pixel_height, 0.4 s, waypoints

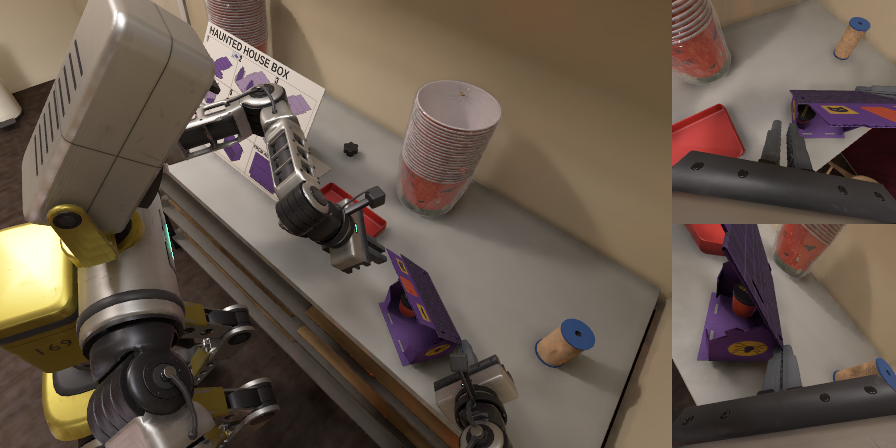R 270 642 237, 20 51 84, 74 -64 21, 1. L 115 566 384, 66 74 14, 10 11 -99, 10. Base. Camera 716, 5 78 62, 100 -6 0

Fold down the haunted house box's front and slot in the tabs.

R462349071499500500499 L396226220490519522490 B500500500
